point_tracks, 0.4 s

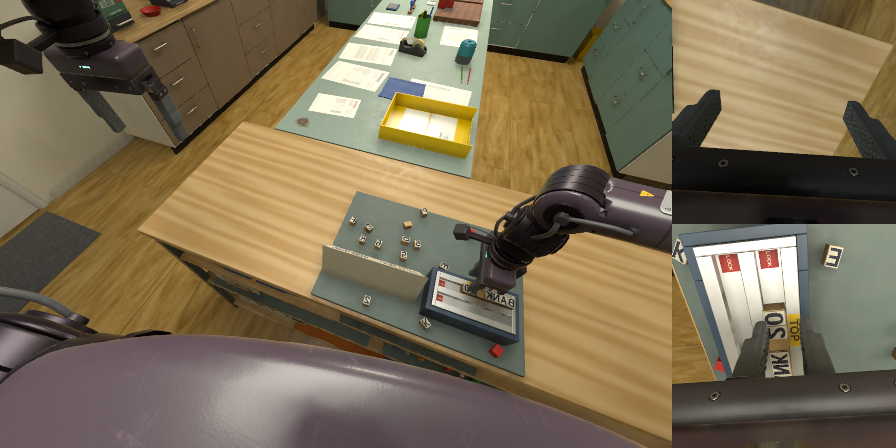R 313 127 571, 0 56 83, 37 -77 52, 27. L -320 -164 428, 0 56 83, -98 -16 11, 110. Base. Camera 662, 0 -56 -83
0: (502.6, 254.9, 0.471)
1: (472.6, 288.4, 0.559)
2: (474.3, 270.0, 0.583)
10: (89.2, 45.9, 0.329)
11: (112.4, 122.2, 0.435)
12: (181.6, 131.0, 0.422)
base: (0.000, 0.000, 0.000)

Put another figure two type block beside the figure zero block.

0: (526.9, 232.3, 0.506)
1: (494.0, 268.0, 0.592)
2: (496.6, 250.0, 0.619)
10: (89.8, 45.9, 0.329)
11: (112.8, 122.1, 0.436)
12: (182.1, 130.9, 0.422)
